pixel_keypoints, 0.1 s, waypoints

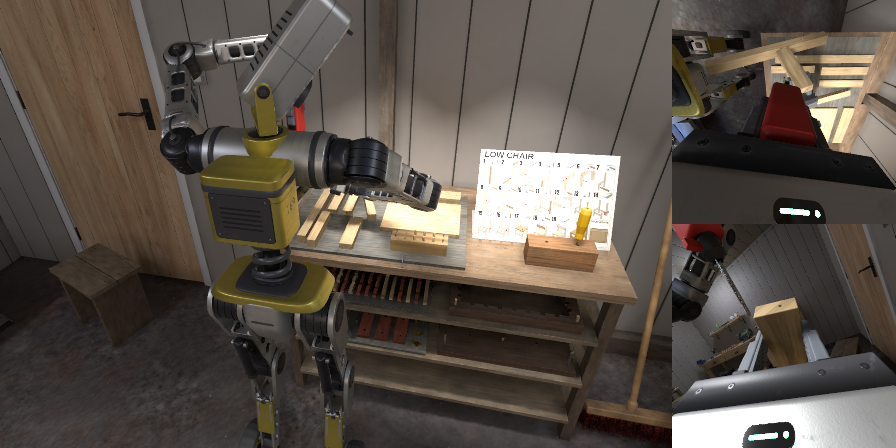R -82 -168 1442, -96 -28 -4, 4 -28 96, 44. L -118 -314 1308, 6 85 52, 48 -49 73, 42. Base. Camera 1620, -4 -85 -53

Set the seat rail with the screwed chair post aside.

R503434508466428520470421511 L455279499464337496455344502 B500500500
